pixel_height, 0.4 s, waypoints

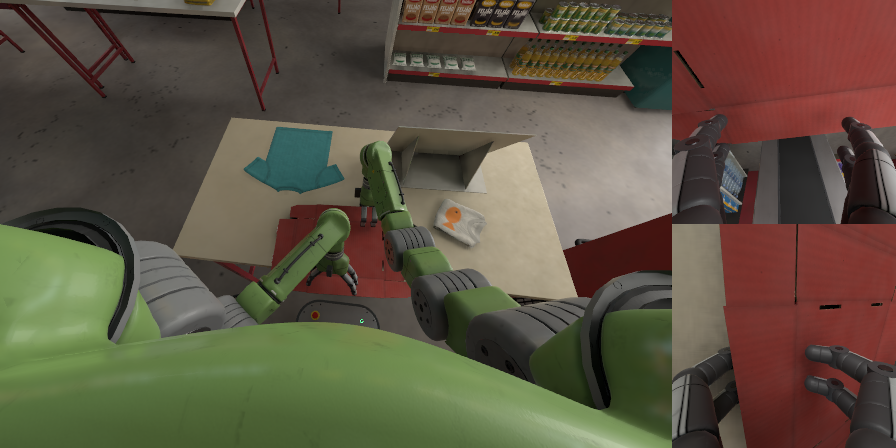R 114 756 368, -2 91 -41, -5 -41 -91, 42, tips 18 -29 131, 18 29 131, -18 29 131, -18 -29 131. L -11 731 133, -2 93 -37, 98 -6 -21, 126, tips 19 73 147, 18 -72 147, -18 -74 147, -18 74 147. Base. Camera 772, 0 91 42, 100 0 0

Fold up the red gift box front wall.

R365219016500500500499t500500500i500500500m500500500r500501500 L330275075510515494500t499501500i500498499m500500500r500501500 B500500500
